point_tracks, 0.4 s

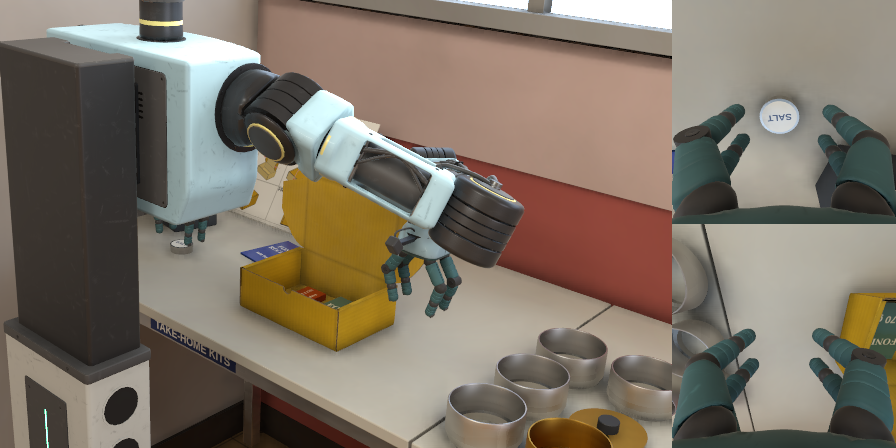R 135 121 1447, -6 94 34, -74 -27 61, 58, tips 19 -37 131, 19 37 131, -19 37 131, -19 -37 131. L -339 16 1922, -5 94 35, -74 -27 61, 80, tips 19 48 131, 19 -48 131, -19 -48 131, -19 48 131. Base. Camera 1520, 6 -94 -35
0: (424.4, 228.2, 1.406)
1: (437.0, 304.6, 1.423)
2: (399.0, 289.4, 1.471)
3: (0.019, -0.037, 0.131)
4: (0.019, 0.037, 0.131)
5: (-0.019, 0.037, 0.131)
6: (-0.019, -0.037, 0.131)
10: (178.7, 177.7, 1.881)
11: (164.7, 224.2, 1.953)
12: (194.0, 236.8, 1.892)
13: (0.019, 0.048, 0.131)
14: (0.019, -0.048, 0.131)
15: (-0.019, -0.048, 0.131)
16: (-0.019, 0.048, 0.131)
base: (0.000, 0.000, 0.000)

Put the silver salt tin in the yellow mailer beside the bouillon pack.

0: (424.4, 228.2, 1.406)
1: (437.1, 304.7, 1.423)
2: (398.9, 289.3, 1.471)
5: (-0.019, 0.038, 0.131)
10: (179.9, 182.1, 1.880)
11: (167.8, 229.4, 1.948)
12: (193.0, 240.3, 1.895)
13: (0.019, 0.041, 0.131)
14: (0.019, -0.040, 0.132)
15: (-0.019, -0.041, 0.131)
16: (-0.019, 0.040, 0.131)
